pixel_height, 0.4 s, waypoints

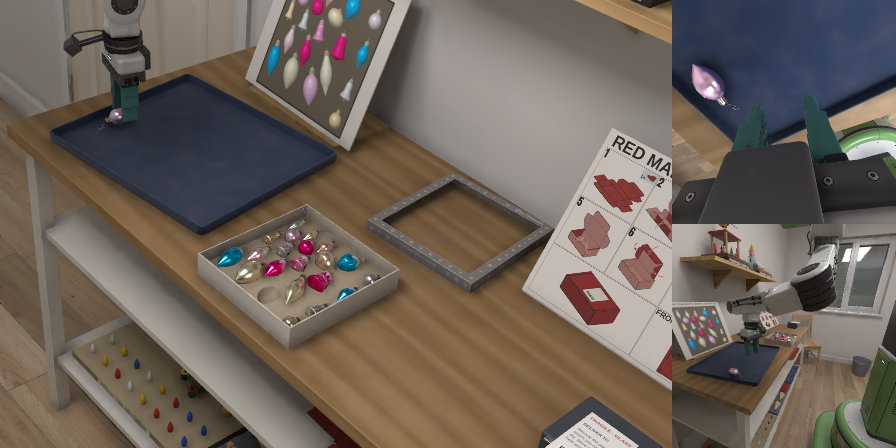R -303 991 1686, 0 100 -1, 48 0 -88, 40. Base. Camera 1087, 5 59 81, 100 -9 0

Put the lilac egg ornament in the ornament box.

R103102069501458500500 B500500500
